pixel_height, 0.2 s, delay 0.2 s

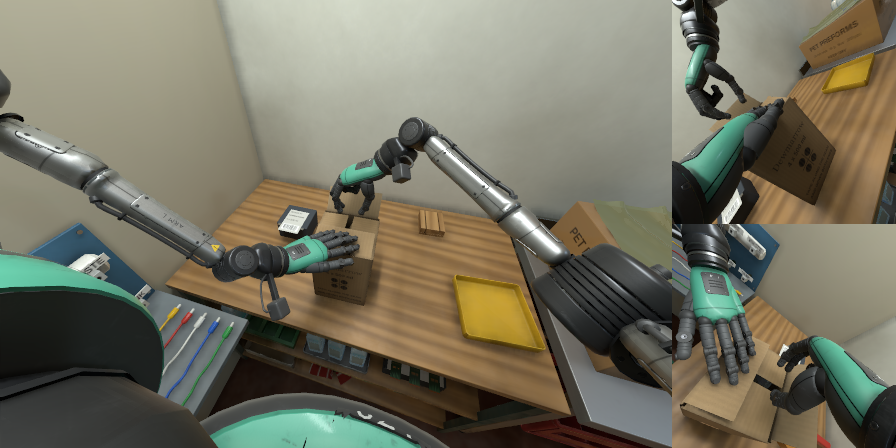R 38 360 427, -5 100 1, -96 -6 27, 36, tips 15 21 124, 24 73 126, 6 73 125, -10 40 65, -21 39 59. L -26 453 299, 25 95 20, -77 32 -55, 29, tips 55 -104 74, 26 -141 100, 4 -154 101, -18 -145 97, -40 -123 85. Base. Head 18 44. Camera 648, 0 70 72, 100 0 0

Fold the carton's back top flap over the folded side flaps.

R356186318503524506502t500499500i500500499m500501500r500500501l500500500 L324273192499501502499t500501501i500498496m501503504r501502503l500500500 B500500500
